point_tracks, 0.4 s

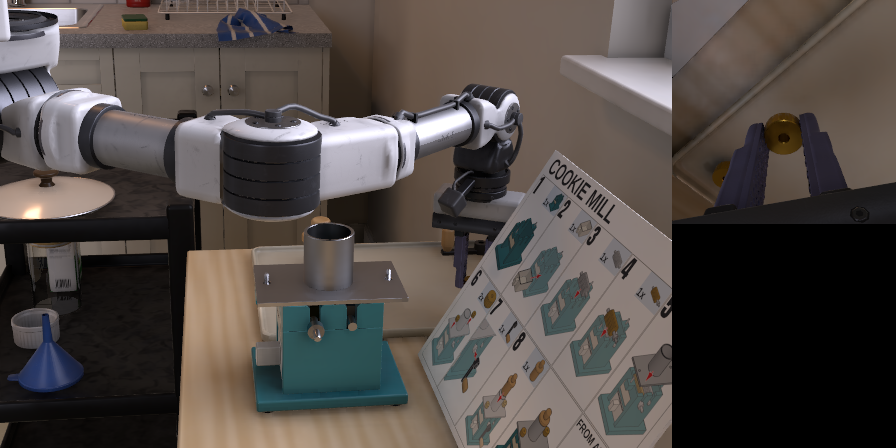R 181 73 1200, -1 93 36, -94 -14 31, 24. Base. Camera 554, 2 -94 -35
0: (479.8, 192.0, 1.157)
1: (489.9, 281.0, 1.193)
2: (456.6, 275.8, 1.207)
base: (0.000, 0.000, 0.000)

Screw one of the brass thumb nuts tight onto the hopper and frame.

0: (460.3, 153.0, 1.119)
1: (462.1, 243.9, 1.162)
2: (446.3, 243.4, 1.163)
